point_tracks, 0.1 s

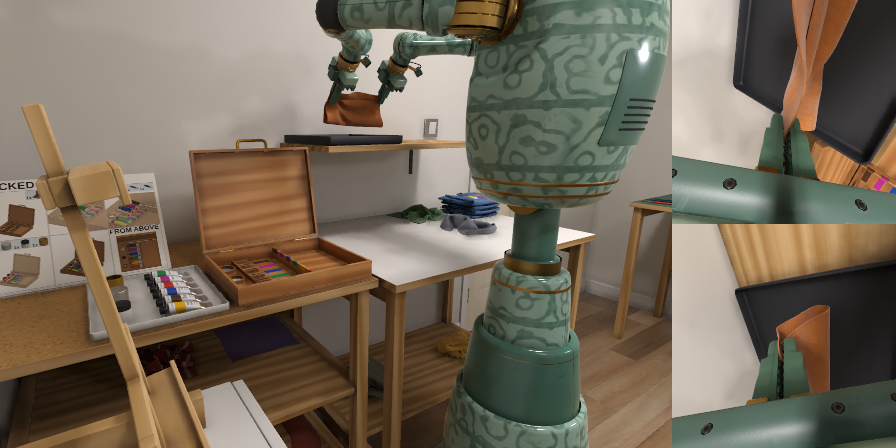R 156 -439 1448, -34 60 72, 39 79 -47, 3. L -11 -409 1346, -35 61 71, 39 79 -48, 4. Base. Camera 397, 0 -97 -23
0: (394.3, 69.0, 1.361)
1: (377.7, 96.6, 1.454)
2: (380.6, 100.8, 1.443)
10: (344.9, 65.9, 1.261)
11: (333.1, 100.5, 1.341)
12: (330.2, 95.9, 1.352)
base: (0.000, 0.000, 0.000)

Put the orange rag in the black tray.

0: (387.4, 72.2, 1.393)
1: (371.1, 97.9, 1.487)
2: (374.0, 102.6, 1.476)
10: (338.9, 69.6, 1.293)
11: (327.2, 102.6, 1.375)
12: (324.4, 97.6, 1.386)
